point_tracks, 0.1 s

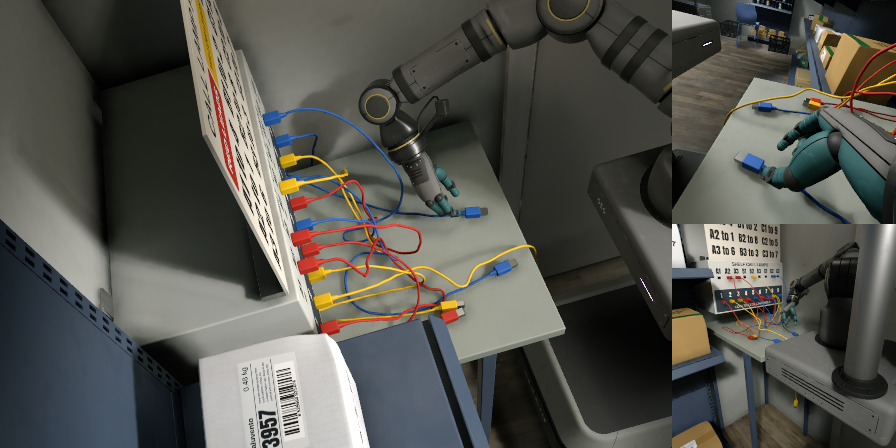R 202 -37 1172, 66 37 66, -3 88 -47, 15, tips 13 20 104, 13 58 105, 5 36 62. Base. Camera 1883, -17 -52 -84
0: (412.5, 171.7, 1.094)
1: (453.3, 192.4, 1.180)
2: (454.4, 210.1, 1.164)
3: (0.013, 0.020, 0.104)
4: (0.013, 0.058, 0.105)
5: (0.005, 0.036, 0.062)
base: (0.000, 0.000, 0.000)

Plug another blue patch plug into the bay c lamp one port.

0: (414.1, 169.4, 1.096)
1: (452.8, 193.2, 1.183)
2: (454.8, 210.0, 1.165)
4: (0.012, 0.058, 0.105)
